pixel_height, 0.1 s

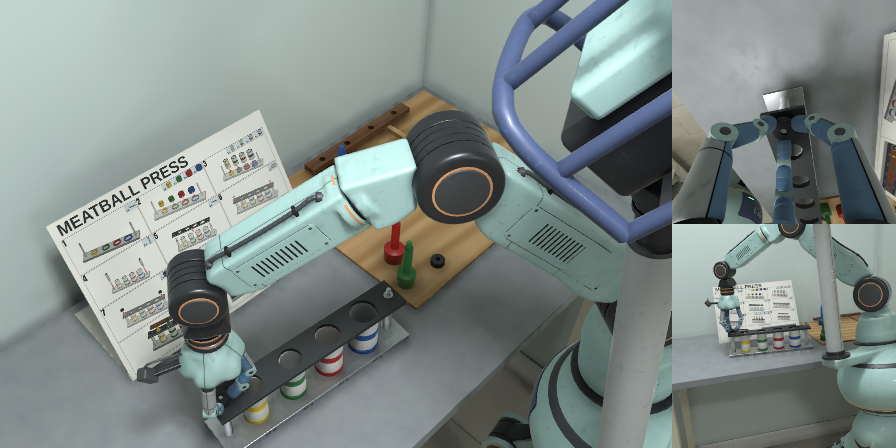R -177 1006 606, 0 100 -1, 7 1 100, 21, tips 0 -18 146, 16 9 146, -17 10 146. Base. Camera 1128, 0 73 69, 100 0 0

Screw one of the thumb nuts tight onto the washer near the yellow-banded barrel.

R219395121500556500485t500515493i481491490m517488490 B500500500
